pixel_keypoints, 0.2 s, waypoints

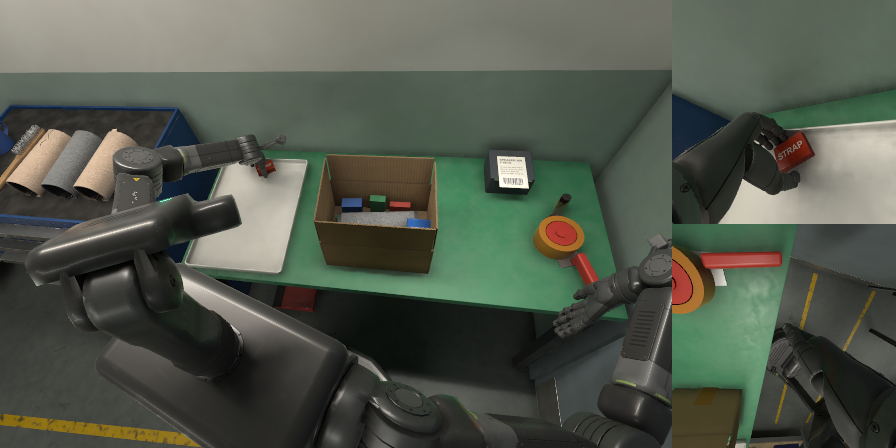R 455 137 791, -73 -10 68, 37 77 51, 27, tips 56 104 75, 26 141 100, 4 150 106, -18 145 98, -40 123 85. L -251 -190 1250, 12 53 84, 38 76 -53, 50, tips 15 -15 124, 21 -79 125, 4 -79 125, -13 -80 122, -27 -82 109. Base. Camera 945, -12 -53 -84

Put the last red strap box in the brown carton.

R778614500708580498710606502i500503496m500503496r500500500l500499500 L415378501430428498423404503t500500500i500500500m500500500r500500500l500500500 B500500500
